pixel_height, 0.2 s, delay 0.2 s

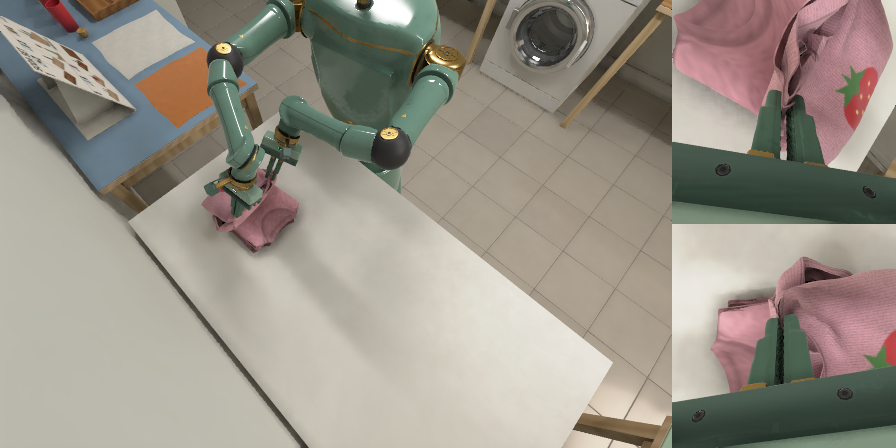R -298 815 416, -34 91 -24, -79 -14 60, 3. L -212 822 542, -44 81 -39, -89 -36 27, 7. Base. Camera 948, -2 91 42, 100 2 0

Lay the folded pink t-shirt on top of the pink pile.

R244218113500500503498 L276181108503496503501 B500500500
